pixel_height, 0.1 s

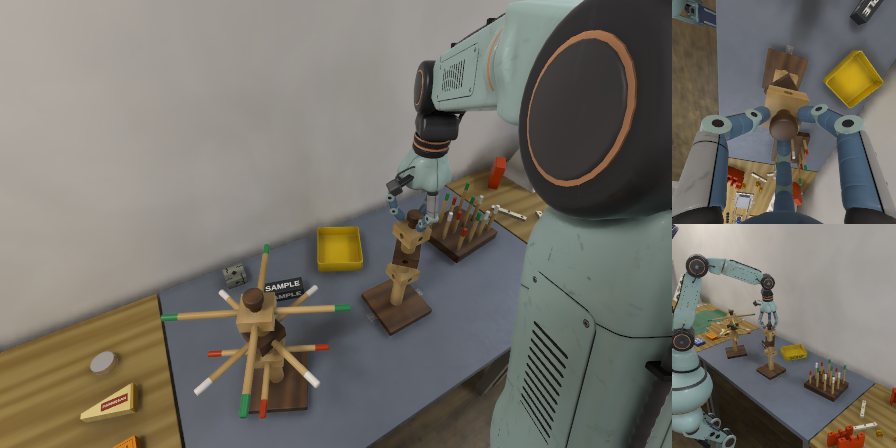R 159 414 479, 0 100 0, -24 0 97, 37, tips 0 -27 147, 23 13 146, -23 13 147. Base. Head -29 42. Camera 730, 0 67 74, 100 0 0

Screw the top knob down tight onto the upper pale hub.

R414215315499444500501t500500500i500500500m500500500 E501500
